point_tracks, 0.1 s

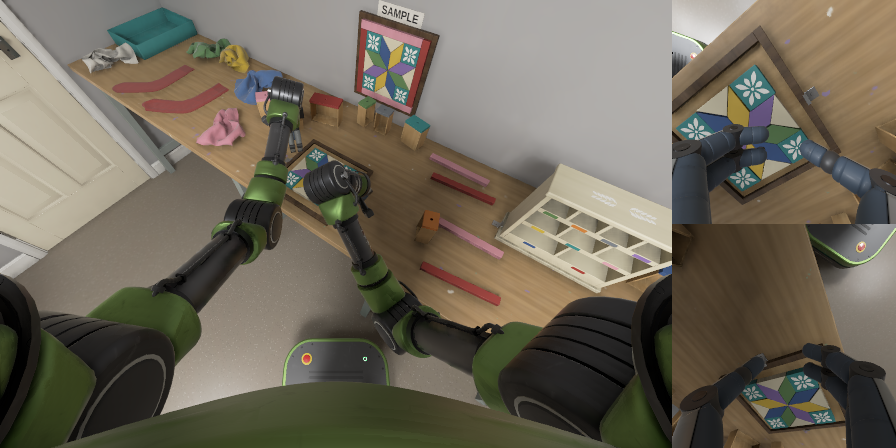R 47 -51 747, 3 32 95, -83 54 -16, 41, tips 0 -30 146, 12 28 146, -12 28 146. L -140 -273 877, 0 50 86, -23 -84 49, 30, tips 0 24 130, 12 -23 130, -12 -23 130. Base. Head 0 60. Camera 747, 0 -50 -87
0: (352.5, 187.1, 0.634)
1: (359.5, 200.1, 0.752)
2: (342.3, 211.2, 0.742)
3: (0.000, -0.030, 0.146)
4: (0.012, 0.028, 0.146)
5: (-0.012, 0.028, 0.146)
10: (288.6, 112.5, 0.773)
11: (292.9, 138.2, 0.889)
12: (295.2, 148.3, 0.865)
13: (0.000, 0.024, 0.130)
14: (0.012, -0.023, 0.130)
15: (-0.012, -0.023, 0.130)
base: (0.000, 0.000, 0.000)
head: (0.000, 1.046)

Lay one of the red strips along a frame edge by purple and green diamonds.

0: (360.1, 176.6, 0.633)
1: (362.5, 195.1, 0.751)
2: (351.8, 210.4, 0.727)
5: (-0.012, 0.027, 0.146)
10: (305.2, 115.5, 0.779)
11: (308.0, 140.6, 0.895)
12: (309.6, 150.7, 0.870)
13: (0.000, 0.023, 0.129)
14: (0.012, -0.022, 0.130)
head: (0.003, 1.046)
